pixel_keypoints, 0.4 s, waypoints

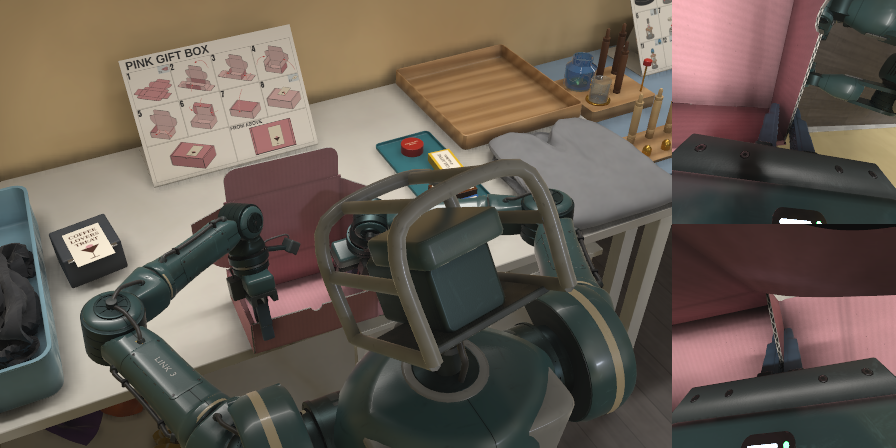R 37 101 1497, -12 53 84, 92 -27 29, 3. L -125 189 1333, 17 93 33, 36 25 -90, 15. Base. Camera 1823, -4 -77 -63

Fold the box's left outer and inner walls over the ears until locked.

R526539508515587508522582507 L402534457420623483416614472 B500500500
